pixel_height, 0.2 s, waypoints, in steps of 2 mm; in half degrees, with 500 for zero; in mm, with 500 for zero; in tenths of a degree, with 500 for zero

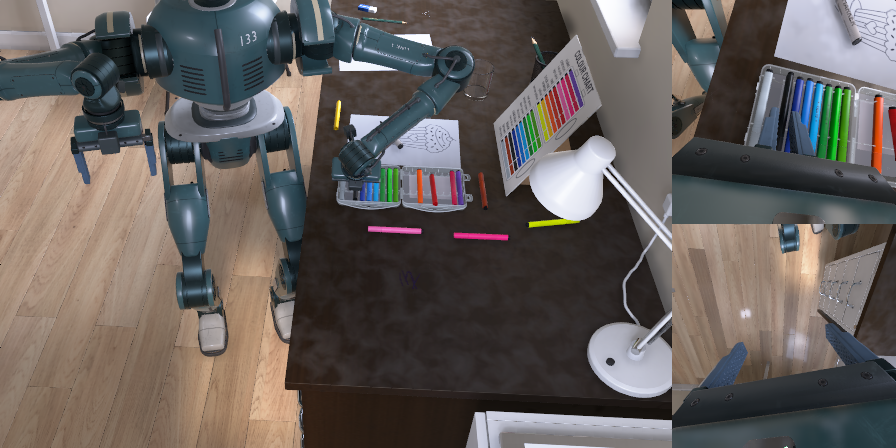R -398 873 1036, -1 100 1, 98 1 21, 110. L 57 1153 1343, 3 80 59, 100 1 -6, 16. Base. Camera 1937, 0 70 72, 100 -1 0

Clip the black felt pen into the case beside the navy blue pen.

L355178392500500500511 B500500500
